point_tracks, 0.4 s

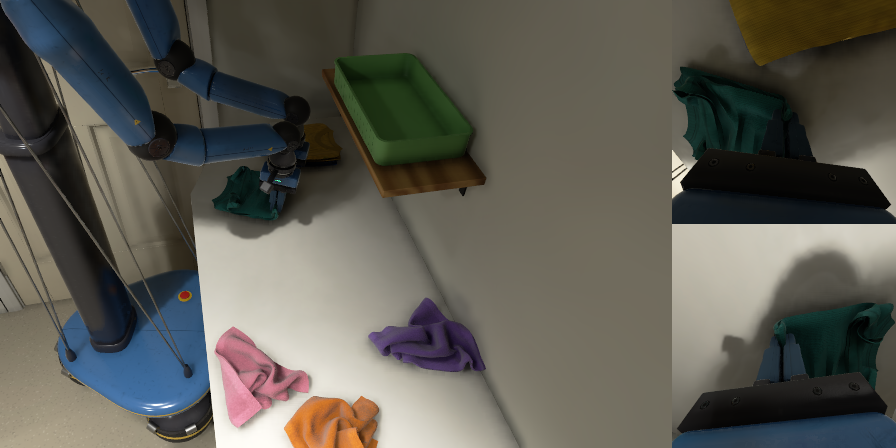R -159 -51 1355, -17 69 70, -97 -23 -1, 8. L -140 -132 1440, -17 69 70, 97 23 1, 10. Base. Camera 1759, 7 -71 -70
0: (280.0, 169.7, 1.271)
1: (280.8, 205.2, 1.355)
2: (270.6, 202.9, 1.354)
10: (290.2, 142.7, 1.356)
11: (290.7, 177.8, 1.440)
12: (280.5, 175.4, 1.439)
base: (0.000, 0.000, 0.000)

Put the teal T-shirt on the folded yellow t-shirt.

0: (269.8, 150.7, 1.235)
1: (274.7, 189.0, 1.318)
2: (265.4, 187.5, 1.319)
10: (280.3, 124.3, 1.320)
11: (284.6, 161.6, 1.403)
12: (275.8, 160.3, 1.404)
